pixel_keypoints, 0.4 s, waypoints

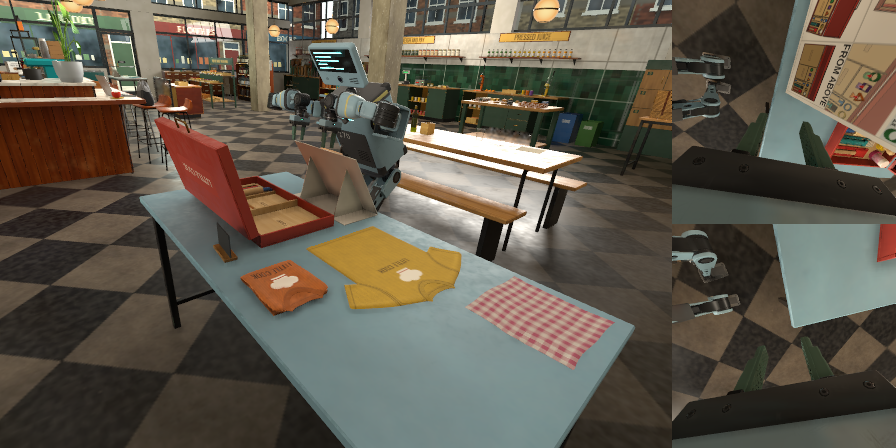R -219 -495 2008, -14 94 32, -74 11 -66, 47. L -42 -392 1748, -15 94 31, -74 10 -67, 46. Base. Camera 588, 4 -91 -41

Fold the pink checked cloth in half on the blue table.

R464338500 L494345500 B500544500
